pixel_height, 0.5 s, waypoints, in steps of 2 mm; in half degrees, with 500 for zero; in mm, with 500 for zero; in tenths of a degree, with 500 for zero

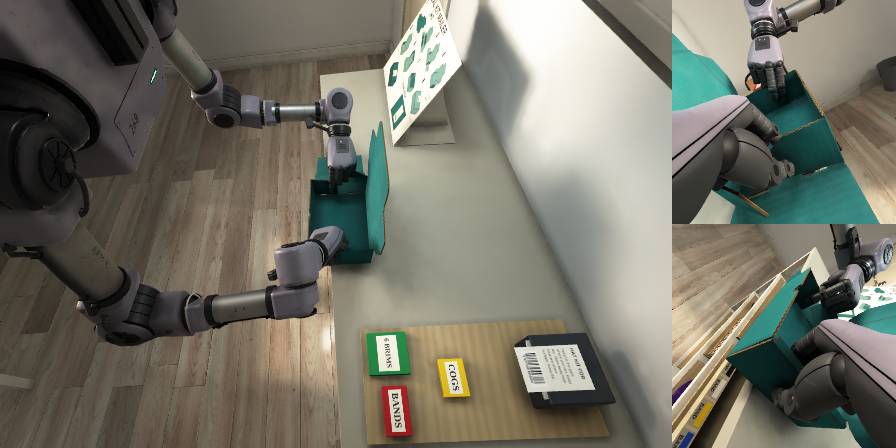R -60 724 375, 35 94 -1, 1 0 100, 5, tips 15 41 123, 22 61 124, 5 61 124, -12 43 56, -28 39 51. L -64 727 603, -12 94 -31, -13 29 95, 0, tips 14 -45 123, 21 -55 126, 5 -44 63, -12 -43 56, -28 -41 51. Base. Camera 1559, -7 83 55, 100 8 0

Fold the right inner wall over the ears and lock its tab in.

R334257417500500500499t500499500r500500500l500500501 L333186415499499503500t504480491i498523489r500500500l500500500 B500500500
